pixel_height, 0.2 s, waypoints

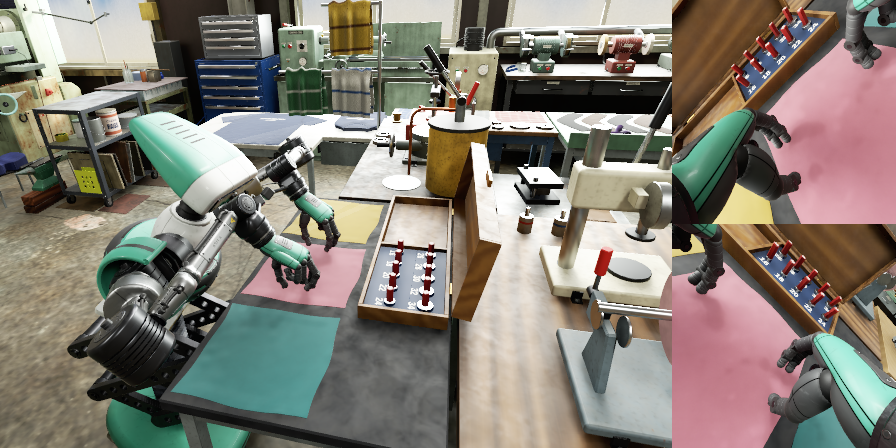R -113 579 794, 0 100 0, 100 0 -7, 37, tips 15 22 124, 23 74 125, 6 74 125, -10 40 65, -21 39 58. L -68 580 972, -1 100 0, -91 -1 41, 42, tips 15 -19 124, 24 -76 125, 6 -75 125, -10 -40 66, -21 -39 60. Base. Camera 606, -2 47 88, 100 3 0

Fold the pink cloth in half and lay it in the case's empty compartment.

R295285020500500500506t499496500i500503500m500502500r500500502l500500500 L317245018500501500502t500502500i500499500m500500500r500500500l500500500 B500500500
